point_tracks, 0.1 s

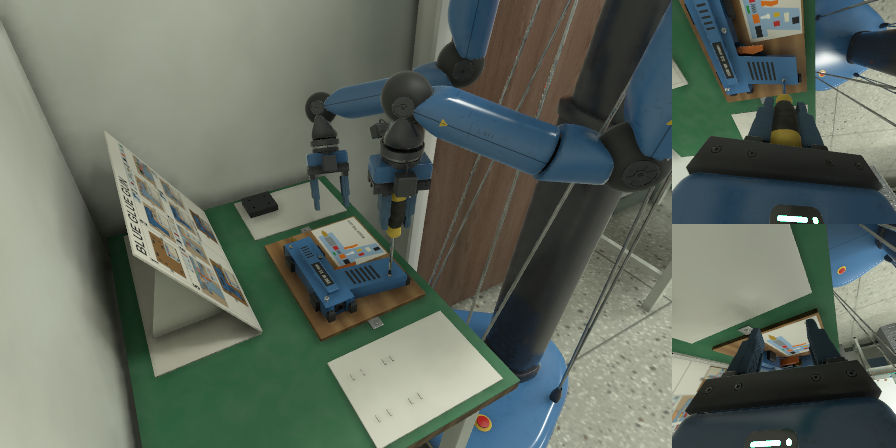R -11 -50 1035, 11 98 15, 98 -13 14, 60. L 104 -9 762, 1 78 62, 99 -10 11, 30. Base. Camera 1432, -1 -78 -62
0: (325.1, 152.2, 1.017)
1: (314.3, 204.4, 1.030)
2: (346.8, 200.3, 1.041)
10: (399.6, 159.0, 0.688)
11: (407.4, 216.8, 0.765)
12: (380.1, 219.6, 0.760)
base: (0.000, 0.000, 0.000)

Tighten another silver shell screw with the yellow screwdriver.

0: (324.9, 152.4, 1.017)
1: (314.1, 204.5, 1.030)
2: (346.6, 200.4, 1.041)
10: (399.4, 161.4, 0.690)
11: (399.1, 221.2, 0.763)
12: (388.1, 219.1, 0.768)
